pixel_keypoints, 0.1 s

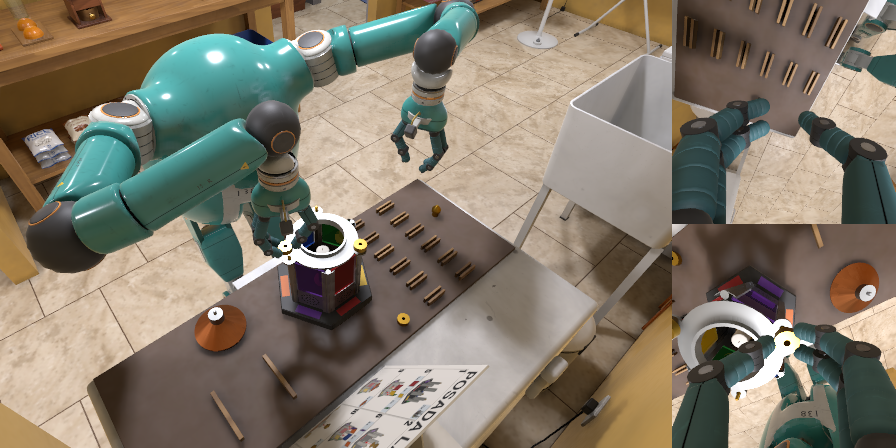R -85 32 741, -1 68 74, -97 18 -18, 16, tips 0 -16 145, 12 17 147, -12 16 147. L 168 -136 905, 0 67 74, -85 -39 35, 26, tips 0 22 146, 12 -21 146, -12 -21 146. Base. Camera 777, 0 -67 -74

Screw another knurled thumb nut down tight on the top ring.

R447453506457528502446530506t500511495i500490497m500490497 L587329500569398499587407502t500494499i500504500m500504500 B500500500
